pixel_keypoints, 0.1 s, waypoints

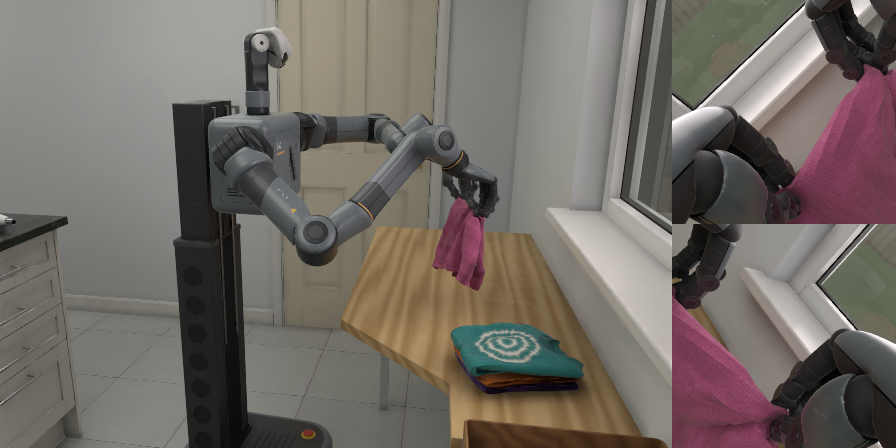R 345 -32 1393, 15 94 30, 92 -24 30, 0, tips 16 45 121, 25 59 126, 6 52 123, -13 49 121. L 334 -70 1538, 12 97 20, -91 3 40, 0, tips 18 -44 121, 25 -59 126, 6 -59 125, -13 -50 121. Base. Camera 614, 0 -97 -26

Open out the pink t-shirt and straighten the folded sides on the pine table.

R639405495640478496646475497t506530482i498474488m500492496r500501500 L618392496619458496626458496t505469482i498526488m500514493r500499500 B500500500
